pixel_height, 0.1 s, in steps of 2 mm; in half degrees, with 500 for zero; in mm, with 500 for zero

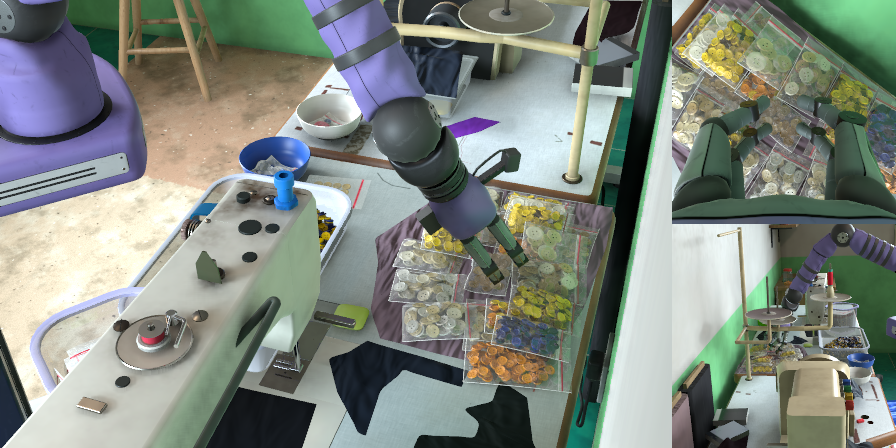R 175 733 886, 48 87 15, 30 -1 -95, 29, tips 18 -23 147, 18 22 147, -18 22 146, -18 -23 147. Camera 1532, -3 60 80, 100 5 0

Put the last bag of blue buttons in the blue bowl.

R497251402500500500502t500499500i500502500m500501501r500499500
